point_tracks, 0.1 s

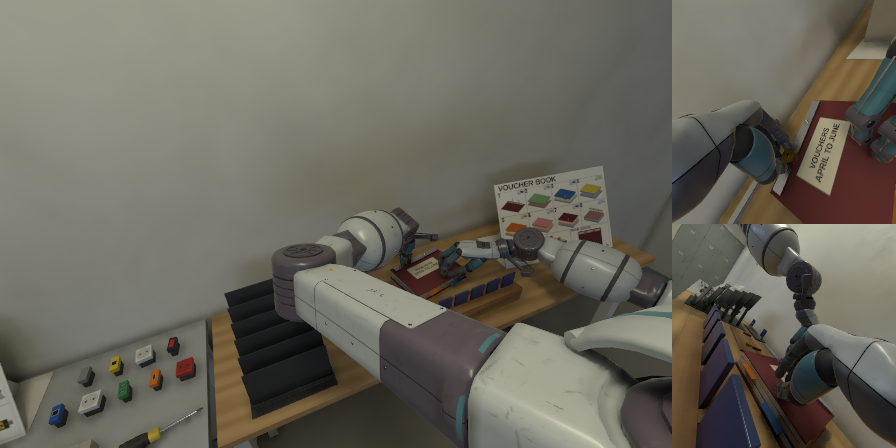R 377 158 1065, -48 65 59, -85 -51 -12, 5, tips 22 46 153, 33 71 155, 9 72 154. L 250 125 1137, 8 83 55, -19 56 -81, 2, tips 12 -50 150, 34 -78 156, 9 -66 152. Base. Camera 822, -10 -83 -55
0: (473.5, 248.5, 0.994)
1: (450.2, 271.9, 1.066)
2: (444.2, 268.1, 1.063)
3: (0.022, 0.046, 0.153)
4: (0.033, 0.071, 0.155)
5: (0.009, 0.072, 0.154)
10: (405.9, 230.6, 1.071)
11: (404.5, 259.8, 1.128)
12: (404.6, 256.0, 1.146)
13: (0.012, -0.050, 0.150)
14: (0.034, -0.078, 0.156)
15: (0.009, -0.066, 0.152)
base: (0.000, 0.000, 0.000)

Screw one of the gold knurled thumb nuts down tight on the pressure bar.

0: (472.8, 250.4, 0.998)
1: (451.3, 274.6, 1.071)
2: (441.9, 268.9, 1.067)
3: (0.022, 0.032, 0.156)
4: (0.034, 0.071, 0.155)
5: (0.009, 0.071, 0.154)
10: (407.9, 231.6, 1.072)
11: (406.8, 260.9, 1.129)
12: (407.0, 257.3, 1.145)
13: (0.024, -0.072, 0.142)
14: (0.031, -0.057, 0.149)
15: (0.008, -0.058, 0.148)
